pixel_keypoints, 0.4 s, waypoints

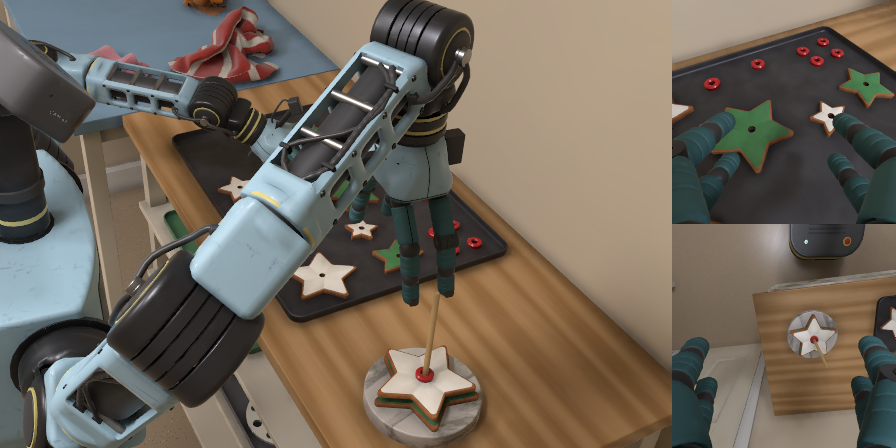R 63 21 865, -4 79 61, -37 -58 73, 112, tips 19 -66 131, 19 66 131, -19 66 131, -19 -66 131. L -21 -86 1485, 81 49 32, -5 60 -80, 75, tips 19 45 131, 19 -46 131, -19 -45 131, -19 45 131. Base. Camera 912, 4 -79 -61

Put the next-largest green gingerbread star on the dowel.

R573378500 L412306586467375589468335584t500500500i500500500m500500500r500500501 B500500500
